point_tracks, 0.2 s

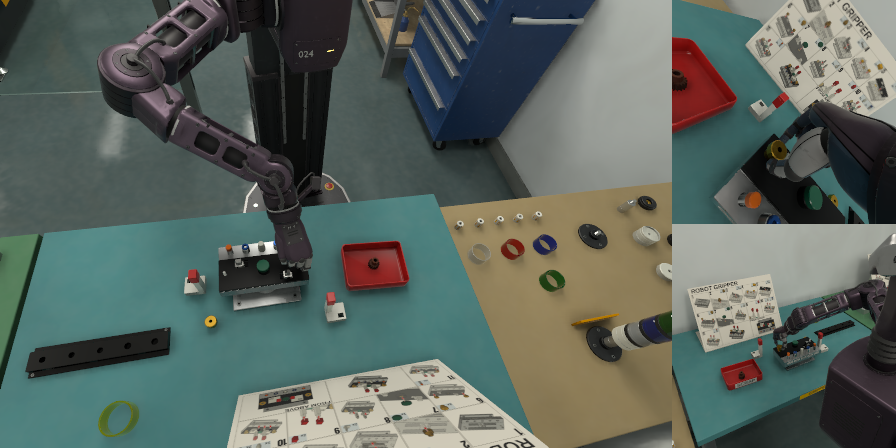R -76 76 705, -10 51 85, 40 81 -44, 15, tips 13 20 104, 13 57 105, 5 38 52, -9 36 47, -18 35 43. Base. Camera 749, 10 -51 -85
0: (299.9, 231.1, 0.603)
1: (296.4, 251.9, 0.713)
2: (302.1, 265.8, 0.697)
3: (0.013, 0.020, 0.104)
4: (0.013, 0.057, 0.105)
5: (0.005, 0.038, 0.052)
6: (-0.009, 0.036, 0.047)
7: (-0.018, 0.035, 0.043)
base: (0.000, 0.000, 0.000)

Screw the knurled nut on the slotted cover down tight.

0: (295.0, 232.5, 0.600)
1: (292.2, 253.2, 0.710)
2: (297.9, 267.2, 0.695)
6: (-0.009, 0.036, 0.046)
